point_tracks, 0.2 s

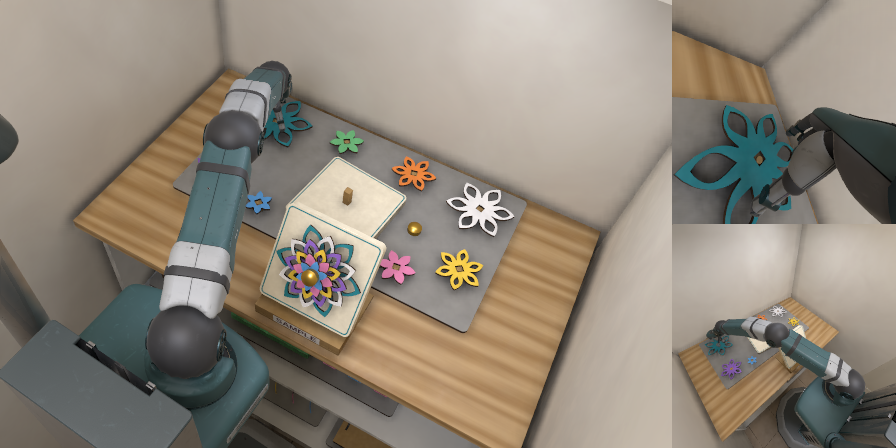R -139 -289 1628, 11 57 82, -8 -81 57, 71, tips 15 -12 123, 15 104 124, 6 43 74. Base. Camera 1209, 7 -59 -81
0: (271.4, 73.2, 1.530)
1: (280.8, 121.9, 1.602)
2: (279.7, 96.4, 1.654)
3: (0.015, -0.012, 0.123)
4: (0.015, 0.104, 0.124)
5: (0.006, 0.043, 0.074)
base: (0.000, 0.000, 0.000)

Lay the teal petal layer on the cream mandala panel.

0: (271.3, 75.8, 1.537)
1: (280.8, 124.2, 1.609)
2: (279.7, 98.8, 1.661)
3: (0.015, -0.011, 0.123)
4: (0.015, 0.105, 0.124)
5: (0.006, 0.044, 0.074)
